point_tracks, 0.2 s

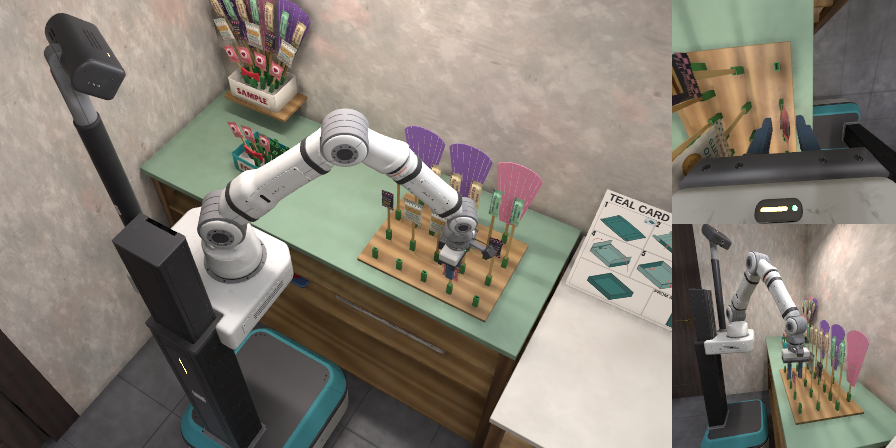R 311 119 1712, 5 62 78, -55 67 -50, 34. Base. Camera 1566, -5 -62 -78
0: (456.7, 240.6, 1.619)
1: (457.1, 260.7, 1.726)
2: (447.8, 275.1, 1.699)
base: (0.000, 0.000, 0.000)

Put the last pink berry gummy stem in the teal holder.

0: (456.2, 244.2, 1.631)
1: (456.7, 264.0, 1.738)
2: (447.5, 278.3, 1.711)
